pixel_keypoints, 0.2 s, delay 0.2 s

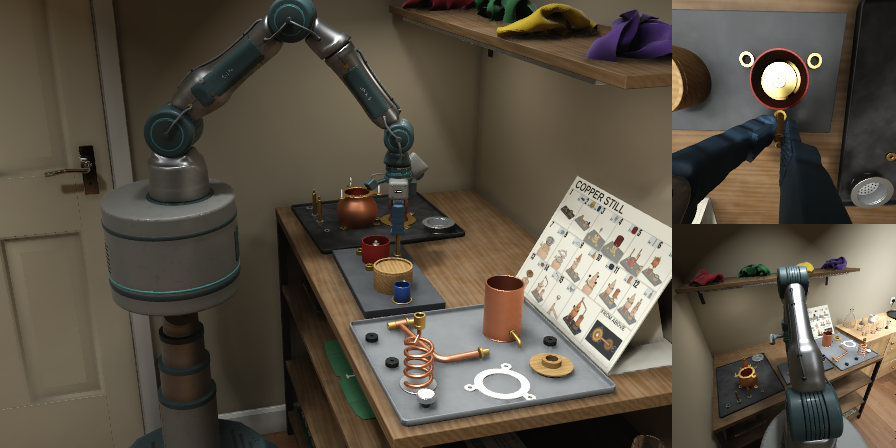R 157 17 1982, 2 93 35, 7 -35 93, 11. Base. Camera 825, -2 -93 -36

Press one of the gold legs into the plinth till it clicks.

R560448502559516504560511499
